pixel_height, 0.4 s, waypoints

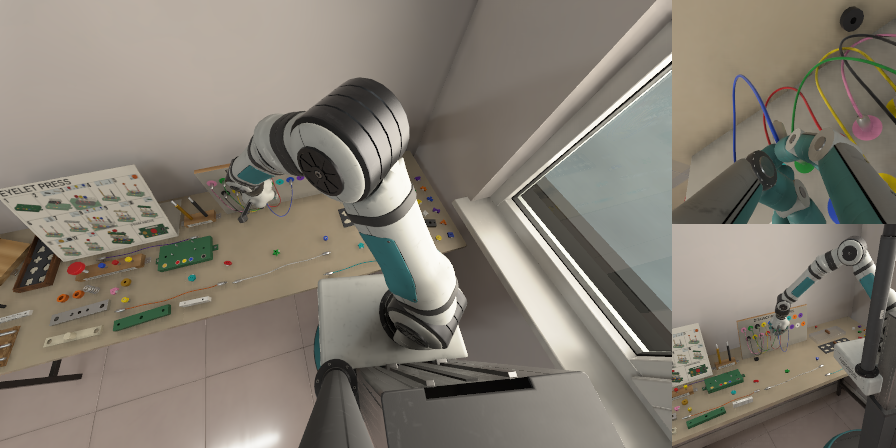R -257 665 471, -10 92 37, -25 -39 89, 41, tips 0 28 100, 1 1 141, 17 23 146, -17 23 146, -9 1 144. Base. Camera 837, 0 88 48, 100 0 0

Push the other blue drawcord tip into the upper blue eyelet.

R270210095477500494501t500500500i487502491m500500500r500500500l511500494 B500500500
